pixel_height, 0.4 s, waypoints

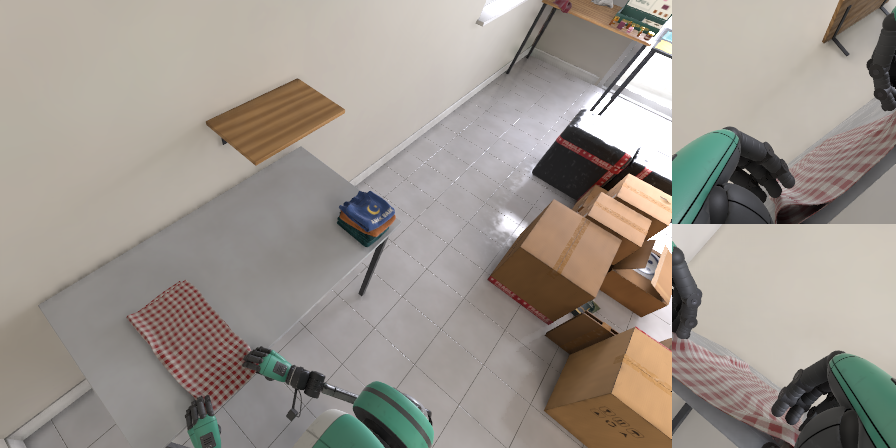R -142 1208 291, -73 64 25, -60 -77 22, 24, tips 15 27 124, 21 65 125, 4 67 125, -12 61 122, -28 63 109. L -252 1210 173, -34 64 69, 27 77 -58, 31, tips 15 -24 124, 21 -70 125, 4 -70 126, -13 -71 122, -28 -72 109. Base. Camera 1225, 9 80 59, 99 -11 0

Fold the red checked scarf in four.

R250366016500500500498t500501500i500499500m500498500r500504500l500504500 L207406015500500500494t500495499i500504499m500503499r500507500l500507500 B500500500
